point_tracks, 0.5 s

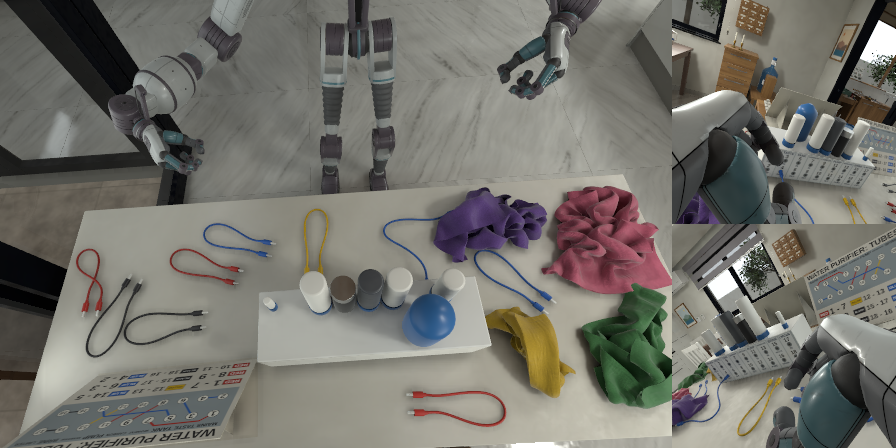R -369 -183 980, 92 19 33, 4 81 -58, 12, tips 24 35 133, 26 81 135, 8 54 93. L 389 -312 806, -75 51 42, -21 -79 58, 12, tips 24 -36 133, 26 -81 135, 9 -55 93. Base. Camera 970, -5 -43 -90
0: (155.4, 146.0, 0.940)
1: (203.5, 153.3, 0.989)
2: (201.5, 161.3, 0.971)
3: (0.024, 0.035, 0.133)
4: (0.026, 0.081, 0.135)
5: (0.008, 0.054, 0.093)
10: (557.7, 49.4, 0.755)
11: (501.2, 83.3, 0.815)
12: (507.9, 91.0, 0.797)
13: (0.024, -0.036, 0.133)
14: (0.026, -0.081, 0.135)
15: (0.009, -0.055, 0.093)
base: (0.000, 0.000, 0.000)

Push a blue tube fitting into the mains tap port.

0: (155.4, 146.0, 0.940)
1: (203.5, 153.3, 0.989)
2: (201.5, 161.3, 0.970)
10: (557.7, 49.4, 0.756)
11: (501.2, 83.3, 0.816)
12: (508.0, 91.1, 0.797)
13: (0.023, -0.036, 0.133)
14: (0.025, -0.081, 0.135)
base: (0.012, 0.083, -0.001)
